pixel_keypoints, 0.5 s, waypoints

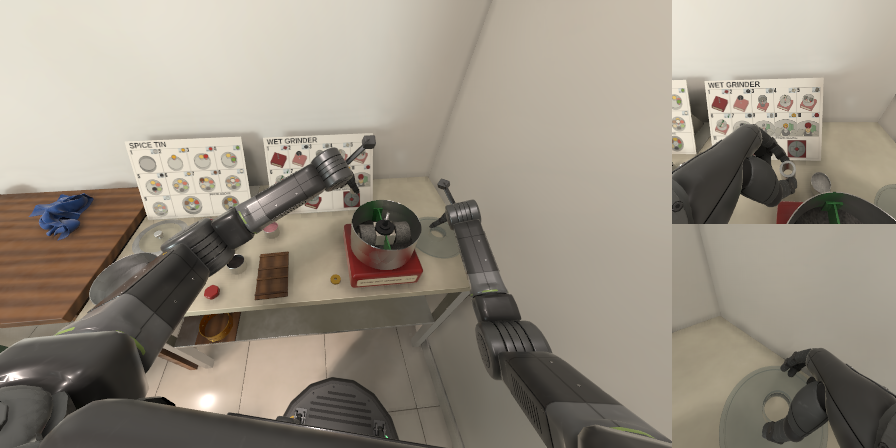R 379 -8 791, -19 30 94, 92 -29 28, 76, tips 15 1 125, 24 92 126, 6 92 126, -10 40 66, -22 39 60. L 53 -114 685, 49 40 78, 43 67 -61, 10, tips 15 -29 124, 17 -62 125, 6 -45 62, -10 -41 57, -22 -42 51. Base. Head 7 47. Camera 661, 0 -68 -73

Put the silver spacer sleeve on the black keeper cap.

R630477500596500502615490498t500500500i500500500m500500500r500500500l500500500 L527422388547468389545461384t502482495i501516494m500500500r500498499l500500500 B500500500
